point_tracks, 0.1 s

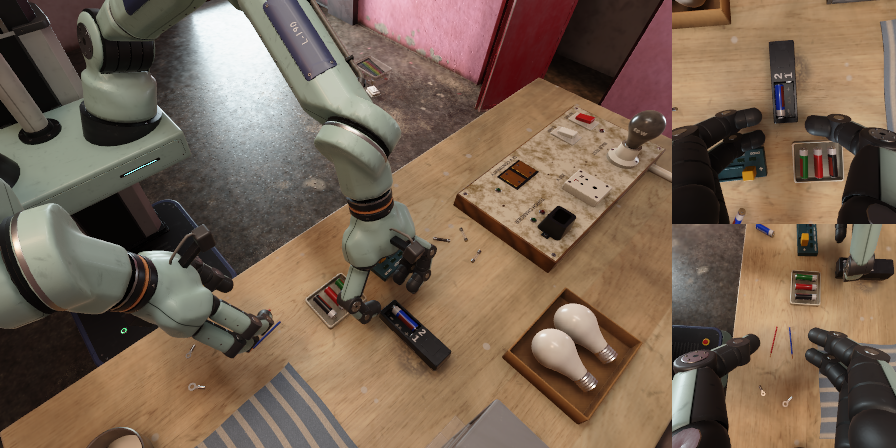R -141 115 567, 38 29 88, 65 59 -48, 62, tips 0 -43 176, 15 41 178, -15 41 178. L 88 117 630, 22 78 58, -76 51 -40, 49, tips 0 37 159, 15 -35 161, -15 -35 161. Camera 625, 0 -62 -78
0: (175.6, 291.2, 0.461)
1: (221.9, 284.2, 0.586)
2: (252.4, 323.5, 0.547)
3: (0.000, -0.043, 0.176)
4: (0.015, 0.041, 0.178)
5: (-0.015, 0.041, 0.178)
10: (377.9, 239.6, 0.561)
11: (374.5, 309.6, 0.617)
12: (405.0, 284.1, 0.644)
13: (0.000, 0.037, 0.159)
14: (0.015, -0.035, 0.161)
15: (-0.015, -0.035, 0.161)

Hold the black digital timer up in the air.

0: (175.8, 291.2, 0.461)
1: (222.0, 284.1, 0.586)
2: (252.6, 323.5, 0.547)
10: (381.2, 250.7, 0.568)
11: (377.4, 318.9, 0.624)
12: (407.4, 293.3, 0.652)
13: (0.000, 0.036, 0.159)
14: (0.015, -0.035, 0.160)
15: (-0.015, -0.035, 0.160)
